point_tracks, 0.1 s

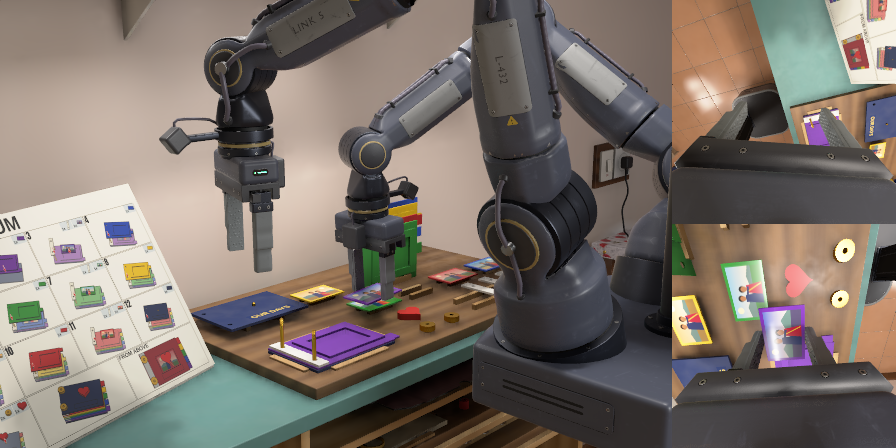R 58 102 1436, 6 96 28, 69 16 -71, 54. L -107 33 1097, 1 97 24, -40 -21 89, 96. Base. Camera 519, -2 -97 -24
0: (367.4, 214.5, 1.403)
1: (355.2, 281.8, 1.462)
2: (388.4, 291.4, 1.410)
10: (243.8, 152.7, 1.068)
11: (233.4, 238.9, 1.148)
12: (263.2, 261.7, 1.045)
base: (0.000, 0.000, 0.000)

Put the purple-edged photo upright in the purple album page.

0: (349.9, 227.2, 1.354)
1: (340.9, 296.6, 1.411)
2: (370.0, 305.7, 1.366)
10: (243.7, 152.8, 1.068)
11: (233.4, 239.0, 1.148)
12: (263.2, 261.7, 1.045)
